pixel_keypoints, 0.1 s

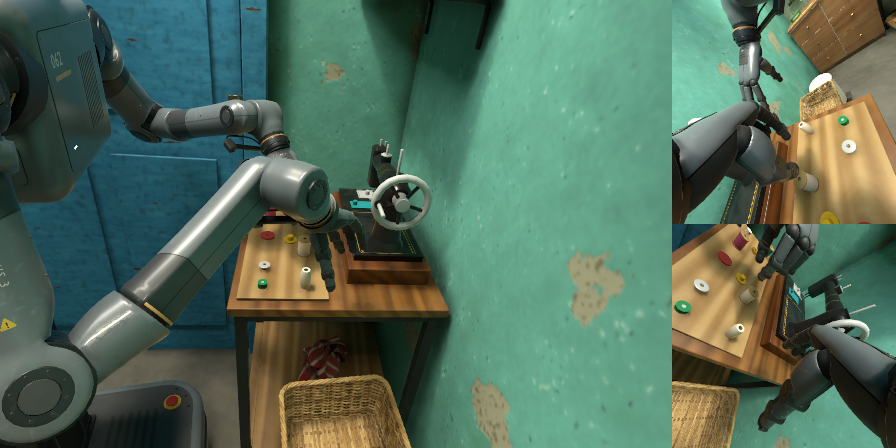R 5 73 700, 24 88 42, 26 -47 84, 96, tips 17 -13 122, 29 106 123, 6 107 125, -18 107 121. L -99 -24 850, 11 88 46, -53 -33 78, 22, tips 17 -20 124, 26 -73 125, 6 -44 74, -13 -40 67. Base. Camera 548, 10 -86 -50

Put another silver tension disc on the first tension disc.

Rt500500500i500500500m500500500r500500500 L434420494443491499449504489t500500500i500500500m500500500r500500500 B500500500
